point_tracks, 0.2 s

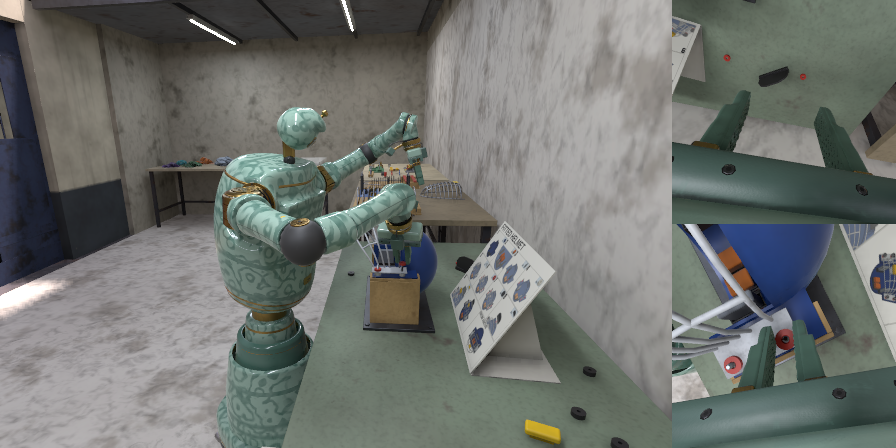R 187 97 1058, 18 75 63, 93 8 -36, 18. L 313 -163 1411, 27 94 21, 12 -25 96, 63. Base. Camera 1327, -2 -97 -26
0: (398.5, 225.4, 0.983)
1: (395.1, 256.9, 1.065)
2: (408.7, 258.4, 1.052)
10: (411.7, 147.6, 1.386)
11: (418.1, 177.7, 1.451)
12: (420.2, 180.8, 1.371)
base: (0.000, 0.000, 0.000)

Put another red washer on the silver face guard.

0: (398.4, 228.1, 0.985)
1: (398.3, 259.7, 1.064)
2: (405.4, 260.5, 1.057)
10: (411.7, 147.6, 1.385)
11: (418.1, 177.7, 1.451)
12: (420.2, 180.8, 1.371)
